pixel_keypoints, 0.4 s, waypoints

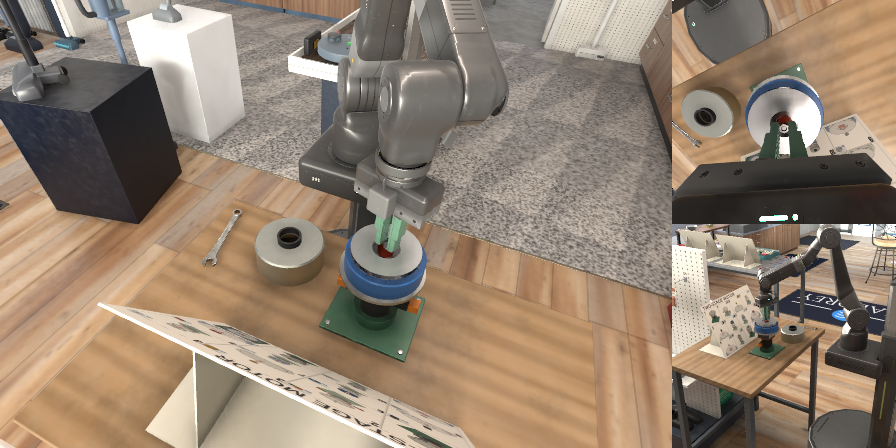R 78 22 579, -4 72 69, 73 49 -47, 12. Base. Camera 614, 4 -72 -69

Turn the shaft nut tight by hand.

R564424499549515498552529499 B500501500
